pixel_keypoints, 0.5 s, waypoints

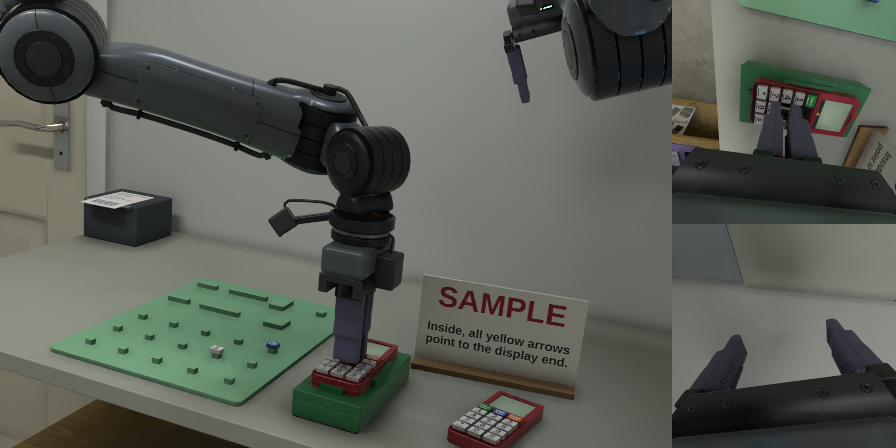R 304 -190 1048, 32 87 37, -92 19 34, 94. L 16 135 865, -8 97 24, 40 -19 90, 10. Base. Camera 406, 8 -97 -24

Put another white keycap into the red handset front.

L522532504520679510504699494 B500500500
